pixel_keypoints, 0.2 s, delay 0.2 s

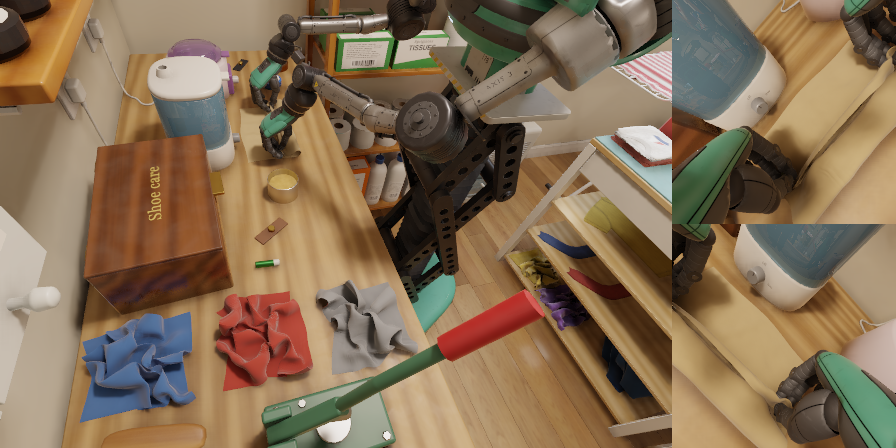R -200 -358 1025, 6 56 83, -90 39 -20, 0, tips 15 44 121, 20 57 125, 4 54 124, -13 51 122, -28 53 109. L -146 -204 908, 7 62 78, 100 -6 -5, 0, tips 17 -50 121, 23 -55 125, 4 -54 125, -13 -49 122, -28 -51 109. Base. Camera 614, 10 -62 -78

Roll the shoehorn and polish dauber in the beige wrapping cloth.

R424268501441320503427327498t500482503i501510501m500512501r500513500l500515500 L435328501454386500438387501t498524504i498488500m500487500r500485501l499486500 B500500500
